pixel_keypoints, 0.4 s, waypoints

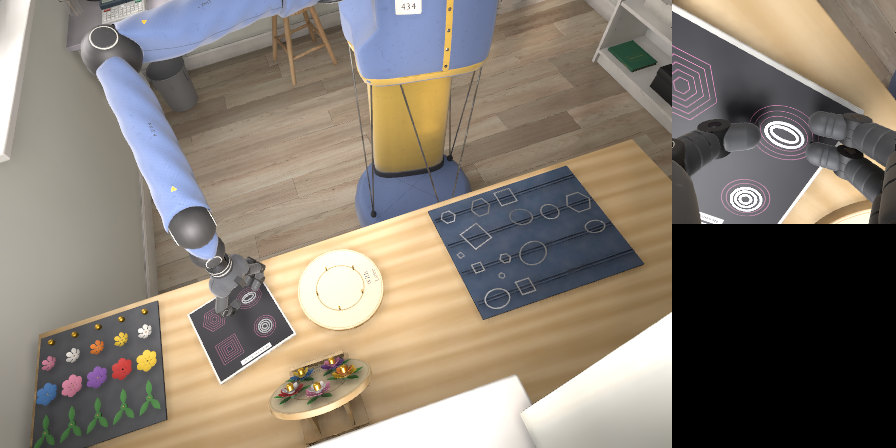R -244 191 1162, 13 51 85, 53 -77 37, 40, tips 0 -32 159, 15 30 160, -15 31 160. Base. Camera 1848, -13 -52 -84

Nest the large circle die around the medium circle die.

R444545476446590477462561479t500497500i500504501m500503500 B500500500
